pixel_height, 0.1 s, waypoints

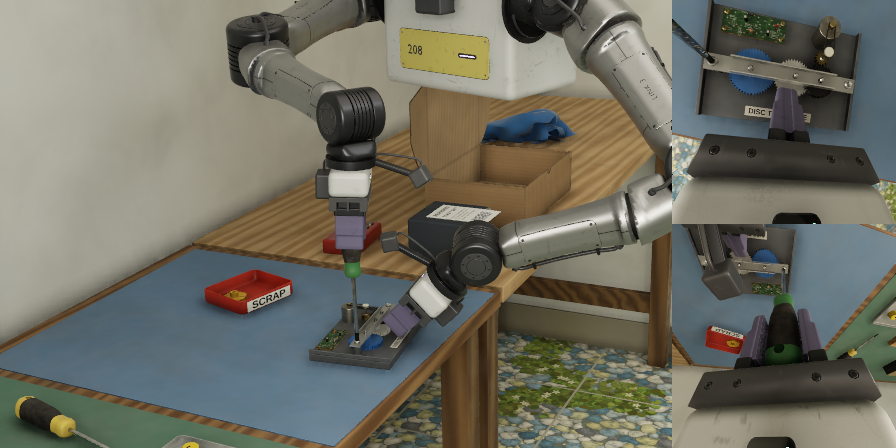R -5 513 1493, -5 100 0, -9 0 -100, 32. L 58 673 1548, -67 70 25, 36 0 93, 0. Base. Camera 707, -2 31 95, 100 5 0

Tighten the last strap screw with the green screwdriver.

R350235192500531499468 L398324028500500499501 B500500500
